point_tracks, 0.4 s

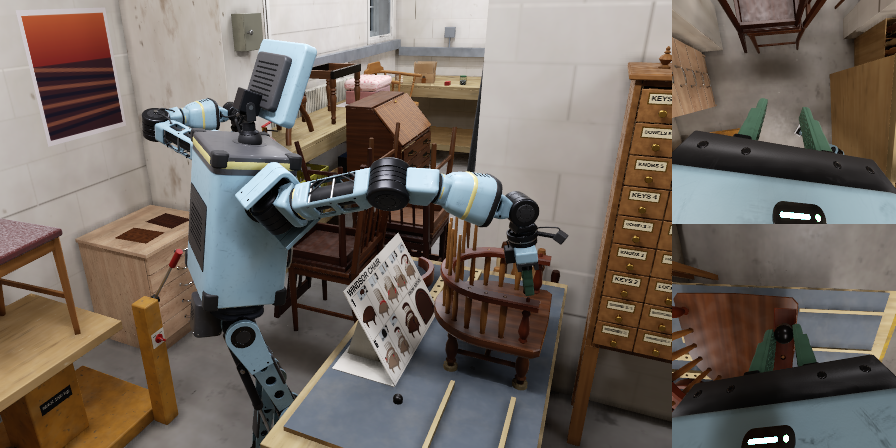R 472 155 1303, 23 91 34, -19 39 -90, 25. L -346 -280 2203, 27 76 59, 71 25 -66, 46. Base. Camera 1755, -2 -92 -39
0: (522.2, 242.0, 1.262)
1: (526.0, 281.6, 1.323)
2: (528.6, 290.6, 1.283)
10: (240.7, 130.4, 2.132)
11: (256.5, 156.7, 2.181)
12: (246.8, 154.0, 2.224)
base: (0.000, 0.000, 0.000)

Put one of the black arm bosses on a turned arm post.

0: (521.9, 245.5, 1.266)
1: (526.7, 287.1, 1.316)
2: (527.8, 291.2, 1.298)
10: (240.7, 130.4, 2.132)
11: (256.5, 156.7, 2.181)
12: (246.9, 154.0, 2.224)
